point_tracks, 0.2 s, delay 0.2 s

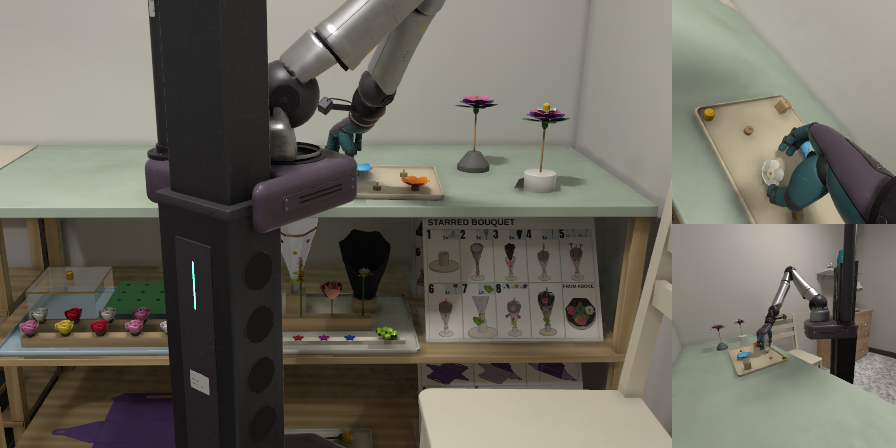R 12 -123 1664, -5 92 39, -42 -37 83, 51, tips 15 15 124, 24 81 125, 6 81 125, -10 41 66, -21 39 59. Base. Camera 1243, 1 -95 -31
0: (343.1, 114.8, 1.617)
1: (347.2, 172.7, 1.635)
2: (333.7, 162.7, 1.693)
3: (0.015, 0.015, 0.124)
4: (0.024, 0.081, 0.125)
5: (0.006, 0.081, 0.125)
6: (-0.010, 0.041, 0.066)
7: (-0.021, 0.039, 0.059)
base: (0.000, 0.000, 0.000)

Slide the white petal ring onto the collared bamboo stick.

0: (343.1, 118.4, 1.619)
1: (346.9, 176.0, 1.638)
2: (333.9, 166.4, 1.694)
4: (0.023, 0.079, 0.126)
5: (0.006, 0.078, 0.125)
6: (-0.010, 0.040, 0.067)
7: (-0.021, 0.039, 0.060)
